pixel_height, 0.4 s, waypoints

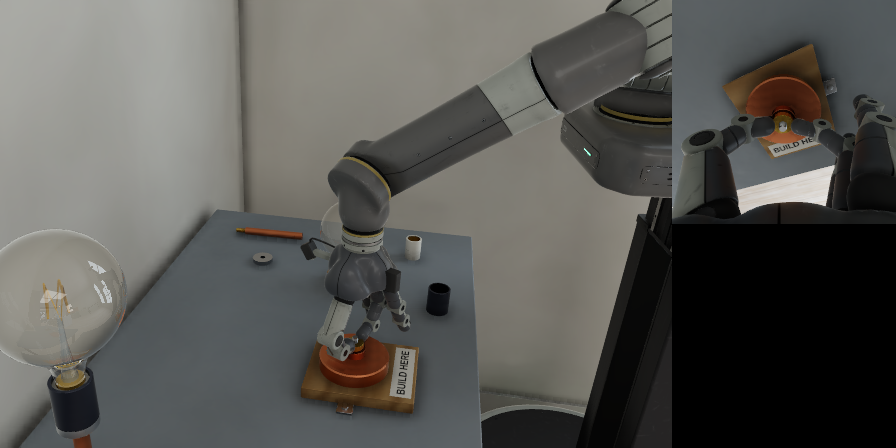R 52 596 803, 0 100 0, 58 0 81, 19, tips 0 -23 157, 30 98 175, 0 19 160, -30 102 174. Base. Camera 656, 2 44 90, 100 -4 0

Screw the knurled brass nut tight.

R355344059501559500499t500499500i500500500m500501500r500501500 B500500500
